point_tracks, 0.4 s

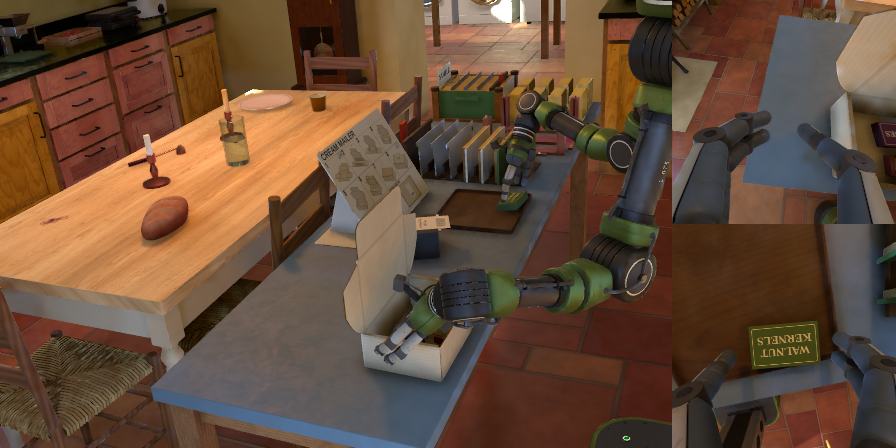R 502 -101 2174, -2 86 51, 54 -42 73, 106, tips 0 -62 146, 12 61 146, -12 60 146. L 97 214 1353, -57 60 56, 38 -41 83, 29, tips 0 23 145, 12 -22 147, -12 -23 147. Base. Camera 915, -11 -91 -41
0: (517.9, 148.9, 2.113)
1: (503.4, 196.0, 2.128)
2: (519.8, 179.0, 2.220)
3: (0.000, -0.062, 0.146)
4: (0.012, 0.061, 0.146)
5: (-0.012, 0.060, 0.146)
10: (433.4, 307.4, 1.286)
11: (394.1, 336.5, 1.374)
12: (385.2, 351.4, 1.333)
13: (0.000, 0.023, 0.145)
14: (0.012, -0.022, 0.147)
15: (-0.012, -0.023, 0.147)
base: (0.000, 0.000, 0.000)

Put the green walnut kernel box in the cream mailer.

0: (512.2, 156.8, 2.131)
1: (502.5, 204.5, 2.138)
2: (518.8, 187.9, 2.230)
3: (0.000, -0.062, 0.145)
5: (-0.012, 0.060, 0.147)
10: (433.3, 307.4, 1.286)
11: (394.1, 336.4, 1.374)
12: (385.1, 351.4, 1.333)
13: (0.000, 0.023, 0.146)
15: (-0.012, -0.022, 0.147)
